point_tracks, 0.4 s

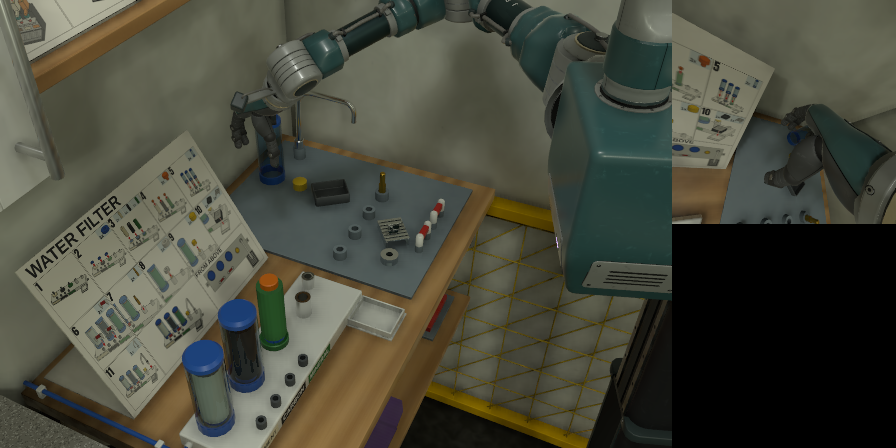R -145 -137 1319, 2 77 63, -69 -45 57, 81, tips 15 -1 124, 24 95 126, 7 95 126, -10 41 66, -22 39 59. Base. Camera 962, -2 -77 -64
0: (250.1, 91.3, 1.243)
1: (274.0, 159.8, 1.290)
2: (239.8, 138.6, 1.348)
3: (0.015, -0.001, 0.124)
4: (0.024, 0.095, 0.126)
5: (0.007, 0.095, 0.126)
6: (-0.010, 0.041, 0.066)
7: (-0.022, 0.039, 0.059)
base: (0.000, 0.000, 0.000)

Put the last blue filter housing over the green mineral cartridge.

0: (256.3, 64.4, 1.321)
1: (279.3, 129.3, 1.370)
2: (244.2, 111.8, 1.423)
7: (-0.021, 0.039, 0.059)
